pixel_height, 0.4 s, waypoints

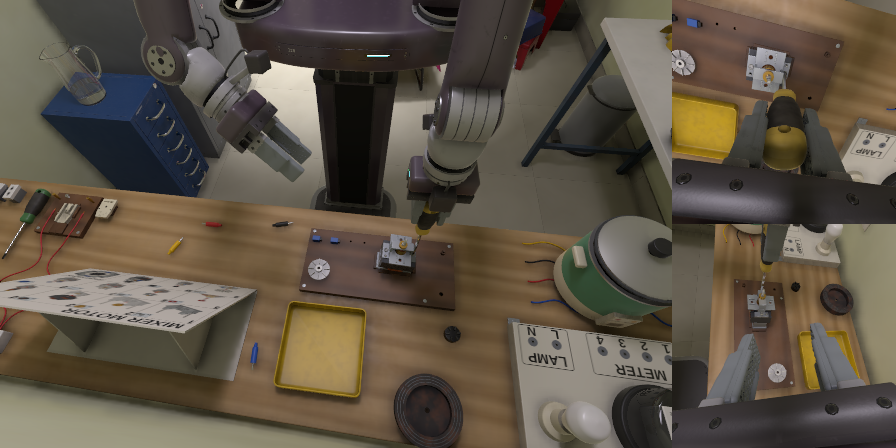R -78 414 355, 70 62 -35, -12 -38 -92, 50. L 140 499 302, -1 100 -1, 99 0 -10, 33. Base. Camera 738, -3 87 50, 100 4 0

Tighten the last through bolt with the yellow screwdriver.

R296161324 L426213238500600498467 B500499500
